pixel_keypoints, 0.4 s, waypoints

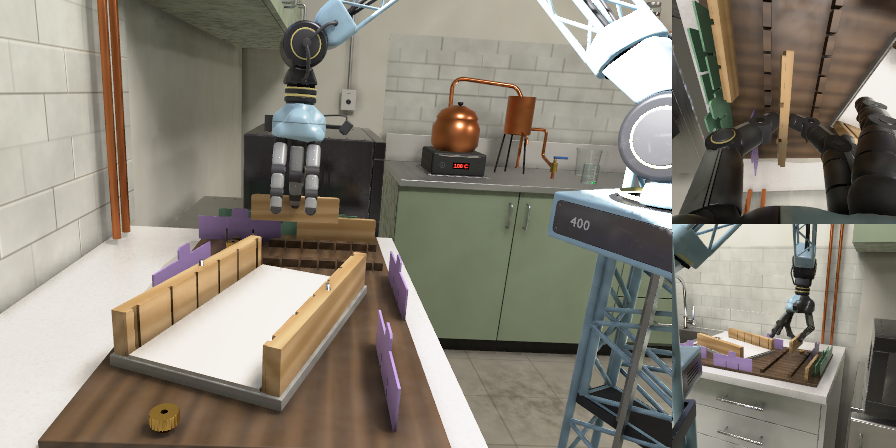R -78 -55 954, -6 98 20, 4 21 -98, 5, tips 0 -16 175, 30 100 174, 0 12 177, -30 96 176. Camera 331, 6 -96 -26

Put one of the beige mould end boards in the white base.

R461350463458445461458447466t500522490i500499501m500466481r500498500
